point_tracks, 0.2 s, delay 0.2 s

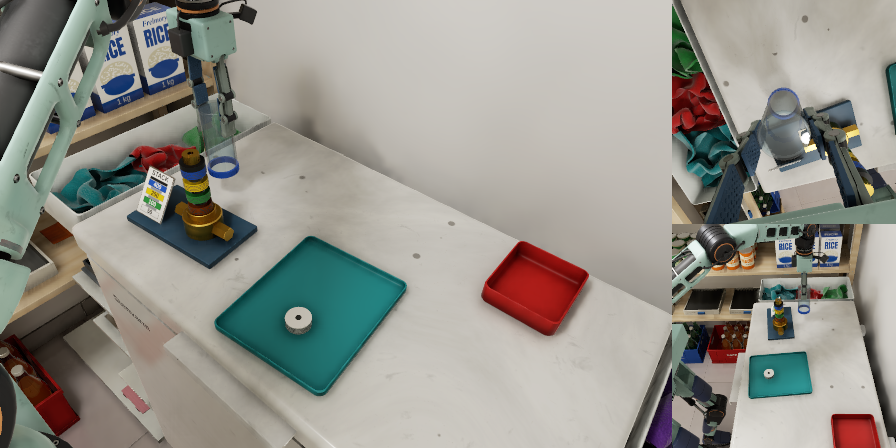R -214 -188 879, -2 76 65, 75 44 -49, 54. Base. Camera 605, 3 -75 -66
0: (204.0, 50.4, 0.801)
1: (201.3, 110.3, 0.898)
2: (227.9, 124.3, 0.861)
base: (0.000, 0.000, 0.000)

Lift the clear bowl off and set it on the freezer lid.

0: (208.7, 78.9, 0.835)
1: (212.2, 133.4, 0.932)
2: (224.3, 148.4, 0.894)
